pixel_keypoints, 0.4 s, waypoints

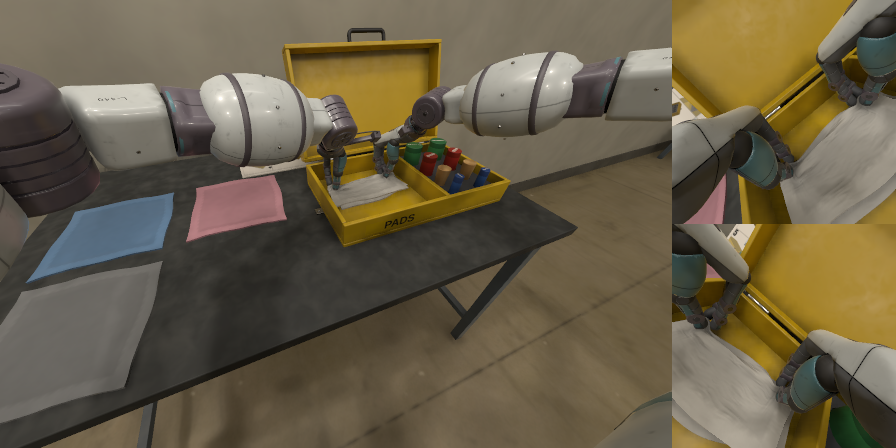R 164 -181 788, 1 75 66, -58 -54 61, 0, tips 20 48 153, 29 68 155, 6 67 154. L -5 -132 731, 1 74 67, 20 66 -73, 0, tips 23 -47 153, 32 -67 156, 6 -69 152. Base. Head -22 42. Camera 434, 0 -74 -67

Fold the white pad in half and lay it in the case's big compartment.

R552367498552424487542415510t501486500i501513500m500515501 L497381498499442484496430513t499513500i497486498m499487502 B500500500 E500500
